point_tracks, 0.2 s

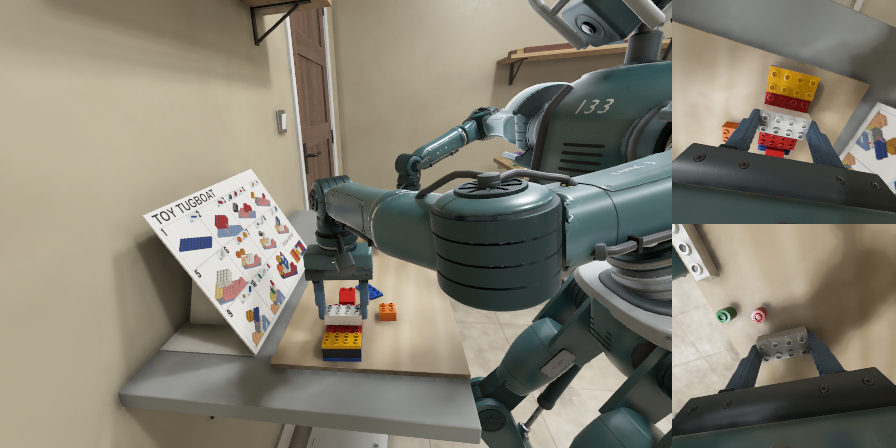R 221 28 1024, 7 94 32, -96 -2 27, 63. L 13 153 592, 8 94 33, -99 4 13, 63. Base. Camera 401, -7 -94 -32
0: (407.5, 193.9, 0.985)
1: (421.3, 232.4, 1.013)
2: (393.8, 231.6, 1.035)
10: (336.9, 247.5, 0.552)
11: (319.2, 309.9, 0.597)
12: (365.6, 309.6, 0.586)
base: (0.000, 0.000, 0.000)

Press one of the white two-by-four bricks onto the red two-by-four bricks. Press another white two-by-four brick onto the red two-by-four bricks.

0: (407.6, 193.9, 0.985)
1: (419.4, 232.4, 1.015)
2: (395.6, 231.6, 1.034)
10: (337.2, 250.8, 0.554)
11: (322.5, 312.7, 0.598)
12: (362.6, 312.6, 0.589)
